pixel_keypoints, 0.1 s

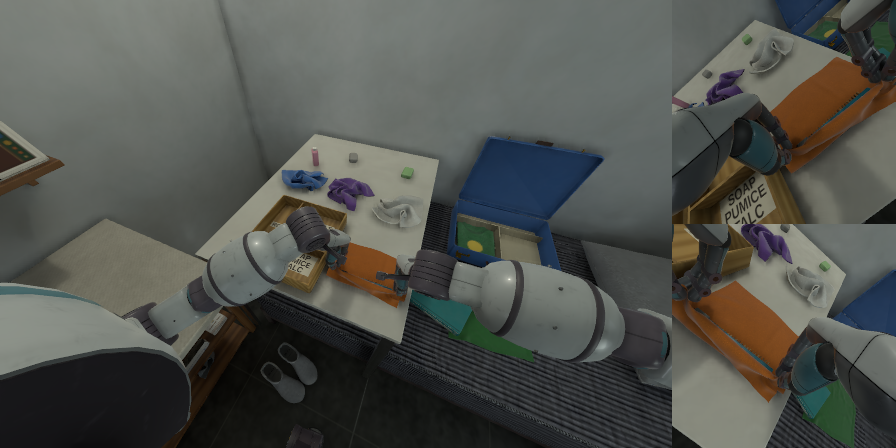R 193 197 682, -3 77 64, 23 -62 75, 0, tips 19 51 153, 29 64 155, 6 59 153. L -5 130 732, -9 76 65, -53 51 -67, 0, tips 22 -51 152, 30 -69 154, 6 -65 152. Base. Head 22 49. Camera 688, 0 -66 -75

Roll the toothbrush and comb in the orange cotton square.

R571554508562597507562589507t504520493i500485494m501496498 L502517509496561503500552512t501489496i499511496m500501500 B500500500
